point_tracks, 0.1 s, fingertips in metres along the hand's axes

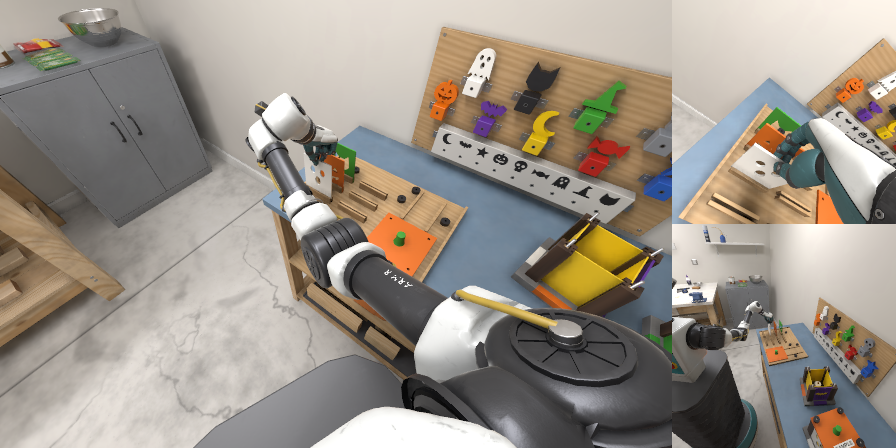R -52 -183 778, 1 59 81, 59 -65 47, 0, tips 16 41 124, 25 53 125, 8 53 124, -9 41 58, -21 38 54. Base. Head -29 49. Camera 641, 2 -63 -78
0: (313.9, 121.6, 0.681)
1: (314.7, 160.9, 0.773)
2: (319.1, 157.1, 0.783)
3 thumb: (0.016, 0.041, 0.124)
4 index: (0.025, 0.053, 0.125)
5 middle: (0.008, 0.053, 0.124)
6 ring: (-0.009, 0.041, 0.058)
7 little: (-0.021, 0.038, 0.054)
base: (0.000, 0.000, 0.000)
head: (-0.499, 0.851)

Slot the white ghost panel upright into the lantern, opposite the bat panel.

0: (312.8, 105.8, 0.649)
1: (313.8, 148.9, 0.741)
2: (318.4, 145.1, 0.751)
3 thumb: (0.020, 0.077, 0.104)
4 index: (0.018, 0.033, 0.115)
5 middle: (0.005, 0.038, 0.115)
6 ring: (-0.010, 0.040, 0.058)
7 little: (-0.020, 0.038, 0.054)
head: (-0.500, 0.848)
